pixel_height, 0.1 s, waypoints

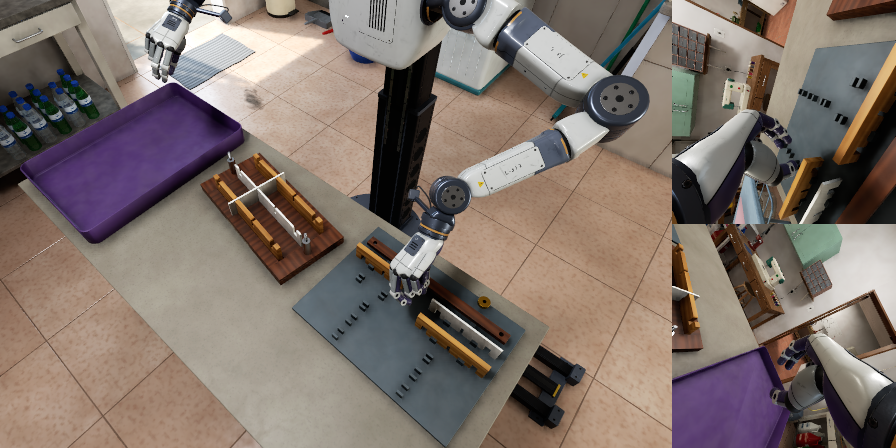R -442 619 944, -41 88 -24, -12 -31 -94, 37, tips 15 21 124, 24 72 125, 6 73 125, -10 40 66, -21 39 60. L 155 788 402, 22 88 -41, 88 0 47, 26, tips 15 -26 124, 24 -67 125, 6 -68 126, -10 -40 66, -22 -39 60. Base. Camera 905, -1 80 60, 100 1 0

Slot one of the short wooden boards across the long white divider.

R165072287500500500499t500500500i500500500m500499500r500500500l501500499 L433311107500480500500t500500500i500500500m500501500r500500500l500500500 B500500500
